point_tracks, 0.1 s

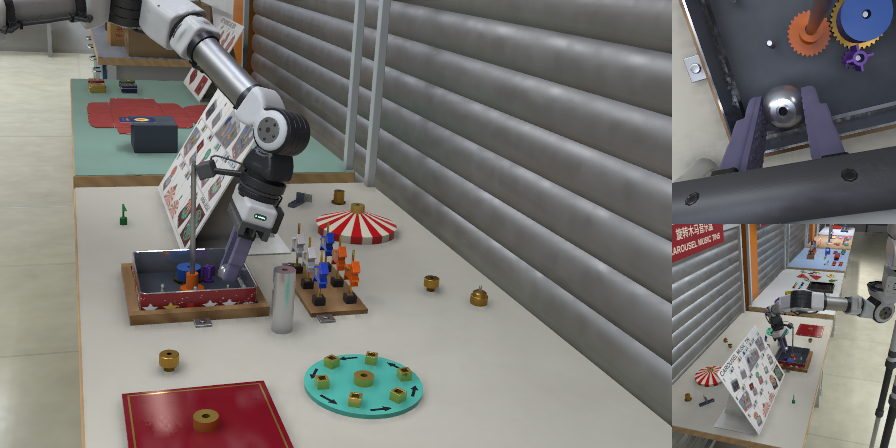R -161 68 1215, -37 90 22, -25 -32 91, 29. Base. Camera 509, 7 -95 -31
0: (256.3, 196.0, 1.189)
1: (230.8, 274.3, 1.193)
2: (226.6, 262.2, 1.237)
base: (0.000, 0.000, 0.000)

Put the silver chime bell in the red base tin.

0: (255.9, 203.8, 1.193)
1: (229.3, 278.1, 1.210)
2: (227.6, 273.0, 1.228)
